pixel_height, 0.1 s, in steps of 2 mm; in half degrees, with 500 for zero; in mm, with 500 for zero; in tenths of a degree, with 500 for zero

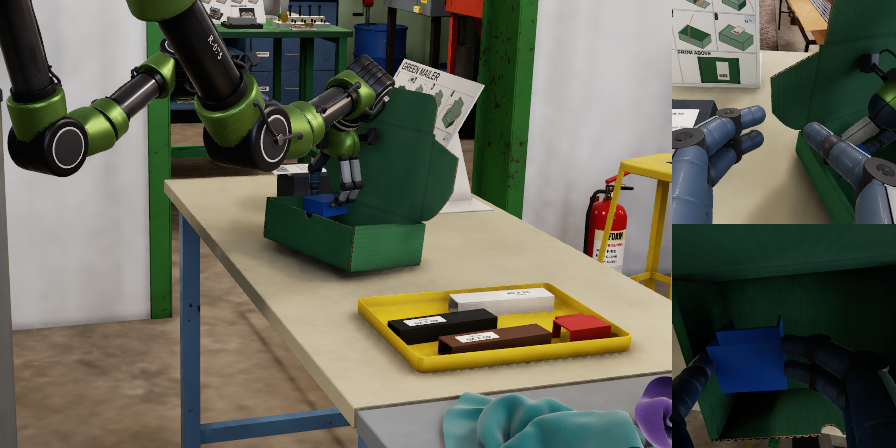R 14 496 1959, -1 100 0, 63 0 -77, 52, tips 0 -64 144, 12 6 140, -12 6 140. L -79 374 2082, 86 47 20, 23 -1 -97, 32, tips 0 25 145, 12 -23 146, -12 -24 147. Base. Camera 1384, 1 26 96, 100 -3 0

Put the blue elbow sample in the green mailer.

R338217428500500500486t500512502i500493497m500493497 L287120505500500500501t500500499i500500500m500500500 B500500500
